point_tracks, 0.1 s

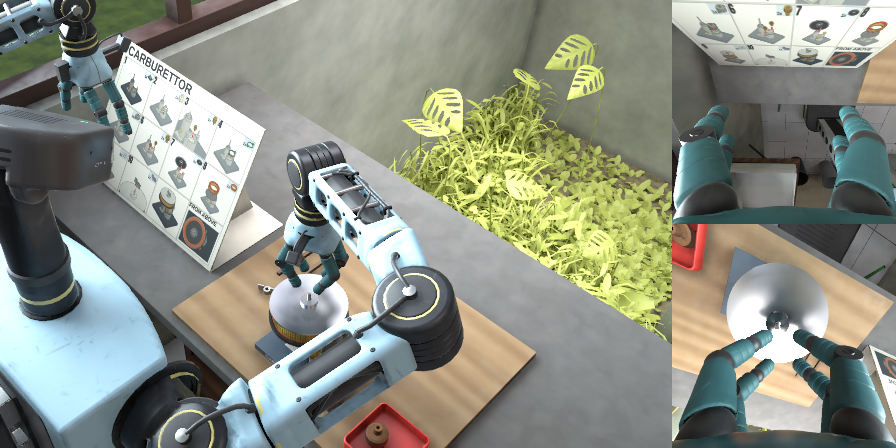R -40 83 1187, -6 73 68, -94 -27 21, 20, tips 19 -19 131, 19 17 131, -19 18 131, -19 -19 131. L -425 -192 1305, -4 72 69, 73 50 -48, 112, tips 19 66 131, 19 -66 131, -19 -66 131, -19 66 131. Base. Camera 1054, 4 -72 -69
0: (312.8, 219.7, 1.106)
1: (321.6, 278.0, 1.183)
2: (298.3, 271.0, 1.192)
3: (0.019, -0.019, 0.131)
4: (0.019, 0.017, 0.131)
5: (-0.019, 0.018, 0.131)
6: (-0.019, -0.019, 0.131)
10: (81.8, 54.8, 1.222)
11: (116.7, 130.7, 1.274)
12: (74.1, 99.1, 1.336)
13: (0.019, 0.066, 0.131)
14: (0.019, -0.066, 0.131)
15: (-0.019, -0.066, 0.131)
16: (-0.019, 0.066, 0.131)
base: (0.000, 0.000, 0.000)

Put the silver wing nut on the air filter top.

0: (295.7, 202.8, 1.124)
1: (305.4, 257.1, 1.207)
2: (285.1, 258.6, 1.203)
3: (0.019, -0.015, 0.130)
4: (0.019, 0.014, 0.130)
5: (-0.019, 0.013, 0.130)
6: (-0.019, -0.013, 0.130)
10: (81.6, 54.8, 1.223)
11: (116.5, 130.7, 1.274)
12: (74.0, 99.1, 1.337)
